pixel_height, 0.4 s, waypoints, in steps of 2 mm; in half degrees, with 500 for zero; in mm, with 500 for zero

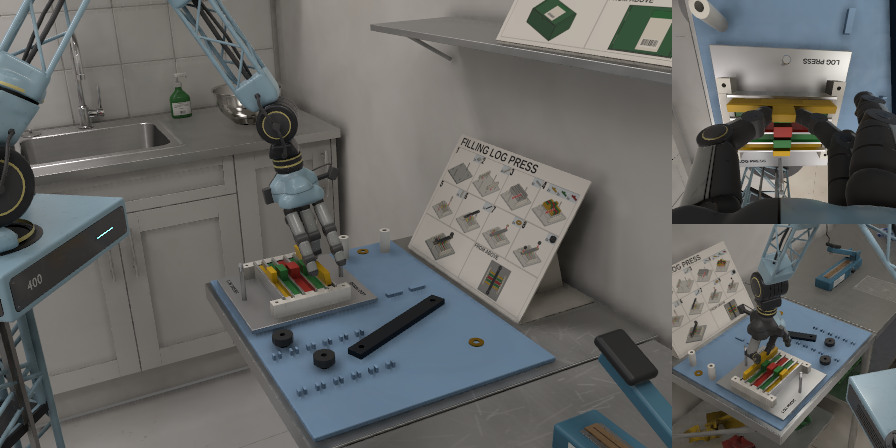R -84 580 1318, 15 99 1, 40 -5 -92, 26, tips 0 -26 175, 30 99 175, 0 23 178, -30 98 175. Camera 1489, -2 37 93, 100 4 0

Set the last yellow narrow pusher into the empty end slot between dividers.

R311248451494500512485t500517494i500500500m500474489r500500500
